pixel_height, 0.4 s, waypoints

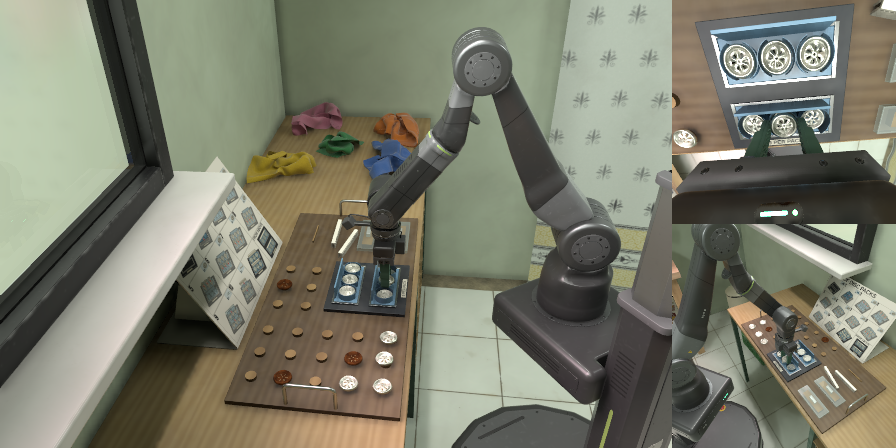R 78 884 1152, 0 100 0, 17 0 99, 38. Base. Camera 938, -3 53 84, 100 5 0

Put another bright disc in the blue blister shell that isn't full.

R385275055500500500514 B500500500
